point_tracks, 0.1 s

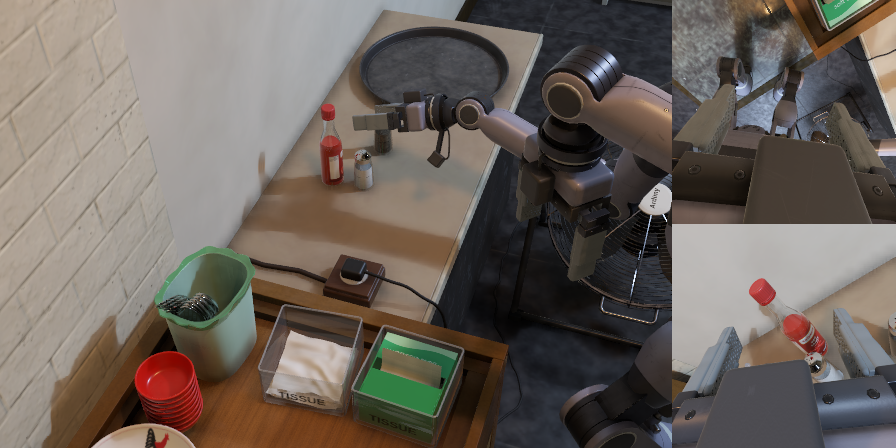R 67 -206 1681, -89 0 46, 44 -29 85, 94. L 247 15 985, 5 72 70, -40 -62 67, 94. Camera 1194, -5 -72 -69
0: (428.1, 112.5, 1.626)
1: (357.5, 122.1, 1.633)
2: (381.4, 110.8, 1.730)
10: (568.0, 154.5, 0.901)
11: (526.0, 205.5, 1.023)
12: (583.4, 269.6, 0.947)

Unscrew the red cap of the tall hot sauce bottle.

0: (413.8, 106.2, 1.623)
1: (350.6, 138.2, 1.648)
2: (370.9, 109.5, 1.732)
